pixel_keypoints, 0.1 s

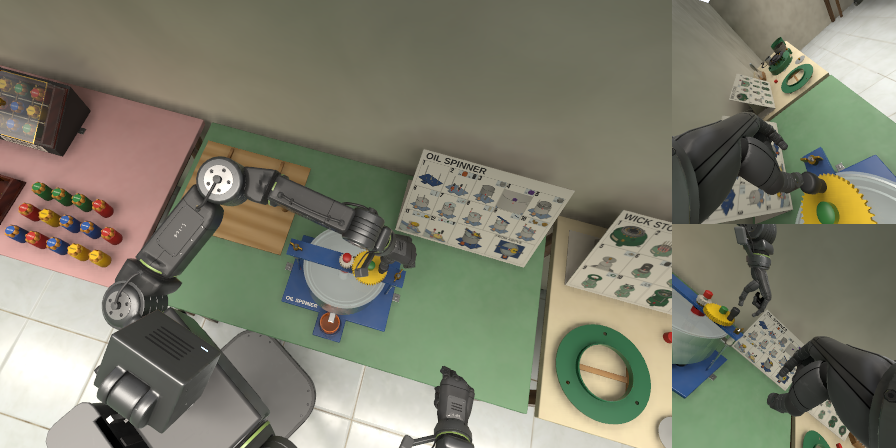R 217 324 856, 6 3 100, 27 -96 2, 15, tips 12 20 104, 13 59 106, 5 37 62, -8 34 55, -18 33 50. L 142 95 978, -4 35 94, -99 -12 0, 22, tips 13 -15 105, 13 -63 106, 5 -36 62, -8 -34 55, -18 -33 50. Base. Camera 2055, 3 -36 -93

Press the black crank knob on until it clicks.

R616766500t500500500i501500500m500500499r500500500l500500499 L567527473544549476568553476t500512500i500488500m500500500r500500499l500500500 B500500500
